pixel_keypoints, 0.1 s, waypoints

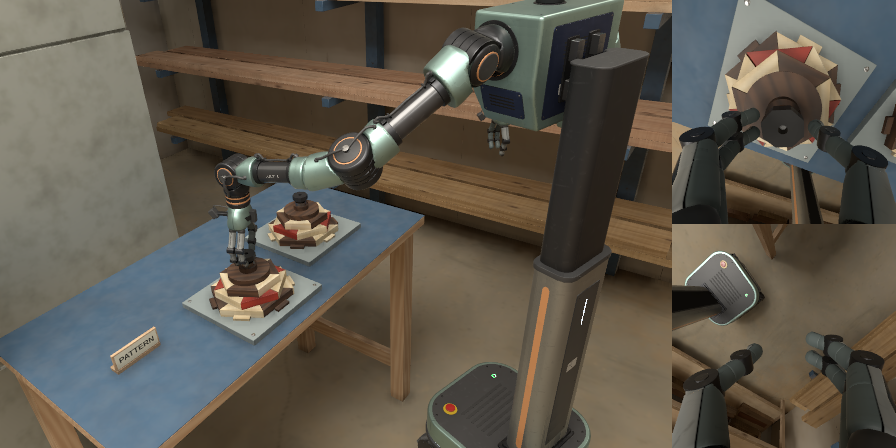R 555 -261 1791, 5 86 50, -12 -49 86, 48, tips 0 -33 146, 12 32 147, -12 32 147. L -234 77 1365, 4 87 50, 25 -49 83, 53, tips 0 36 145, 12 -34 146, -12 -35 147. Base. Camera 883, -6 -86 -50

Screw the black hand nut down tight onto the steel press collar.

R664334500663389502657381498t500501500i500500500m500500500 L404483500407534497413552503t500495500i500504501m500505500 B500499500
